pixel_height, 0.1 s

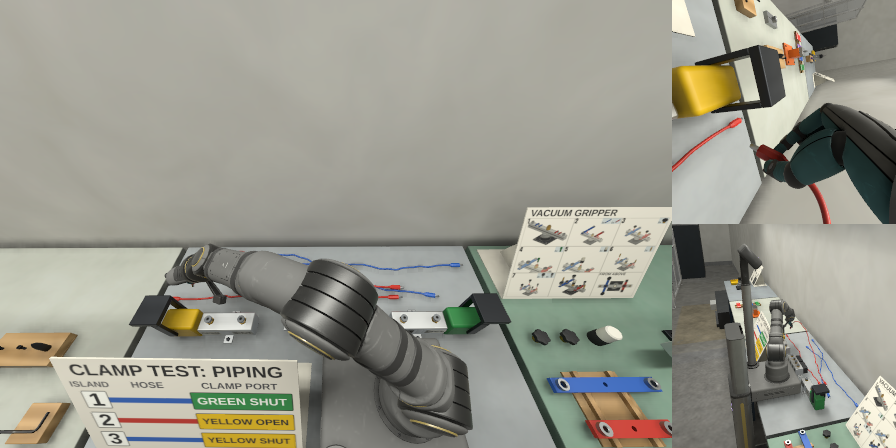R -387 546 291, -23 86 46, -96 -12 -24, 3, tips 14 28 104, 14 50 105, 6 38 53. Base. Camera 700, 0 75 66, 100 0 0

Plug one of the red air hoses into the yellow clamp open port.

R194280155511480492497t500510497i501489496
